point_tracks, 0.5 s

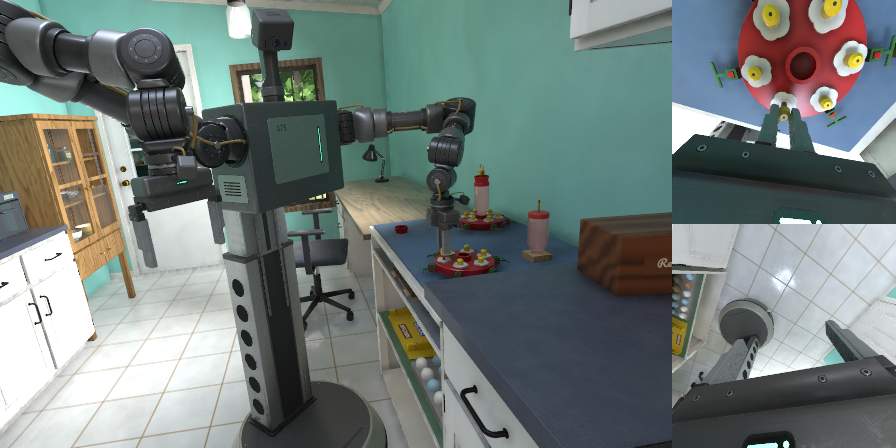R -241 38 626, 10 96 25, -63 26 -73, 110. L 321 72 1156, 10 96 25, 23 23 -95, 16. Base. Camera 481, -10 -96 -25
0: (171.0, 172.4, 0.595)
1: (220.2, 235.1, 0.673)
2: (146.3, 259.4, 0.578)
10: (441.5, 207.9, 1.126)
11: (445.6, 248.7, 1.139)
12: (439.7, 245.3, 1.173)
base: (0.000, 0.000, 0.000)

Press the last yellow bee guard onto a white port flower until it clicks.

0: (171.0, 172.0, 0.595)
1: (220.1, 234.8, 0.673)
2: (146.3, 259.0, 0.578)
10: (441.5, 209.4, 1.127)
11: (444.3, 249.4, 1.148)
12: (441.0, 247.5, 1.167)
